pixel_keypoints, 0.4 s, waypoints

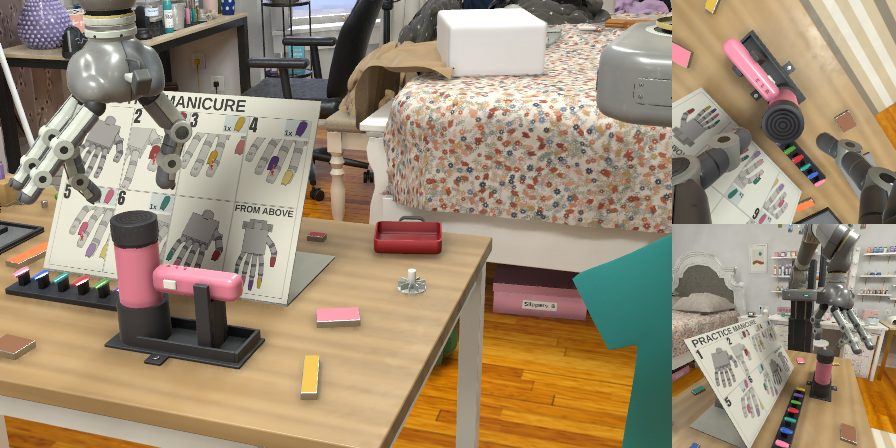R -259 -56 1121, 3 93 35, -88 19 -43, 70, tips 0 -47 176, 30 125 157, 0 45 178, -30 124 157. Base. Camera 558, -2 -94 -35

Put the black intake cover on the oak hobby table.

R282291500325438467261428531t500500500i500500500m500500500r500500500 B500500500
